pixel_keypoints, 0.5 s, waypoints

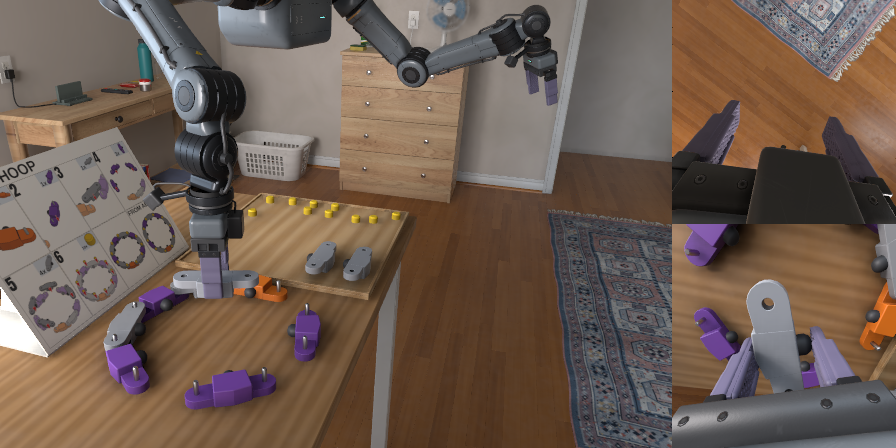R -188 88 879, -2 91 41, -4 -41 91, 56. L 584 -367 1575, 29 80 53, 18 50 -85, 94. Base. Camera 561, 2 -92 -40

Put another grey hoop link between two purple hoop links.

R313509352309647361336610359 L700245500 B500500500
